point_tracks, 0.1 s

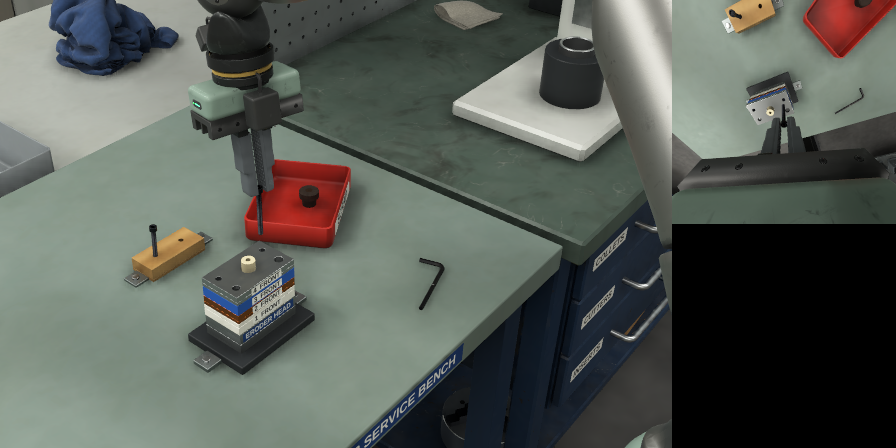R -87 -47 1028, 8 87 48, 83 -33 46, 9. Camera 741, 0 -82 -58
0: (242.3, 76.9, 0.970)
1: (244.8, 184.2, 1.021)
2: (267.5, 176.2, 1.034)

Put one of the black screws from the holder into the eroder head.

0: (242.6, 80.9, 0.974)
1: (245.1, 187.5, 1.025)
2: (267.7, 179.5, 1.038)
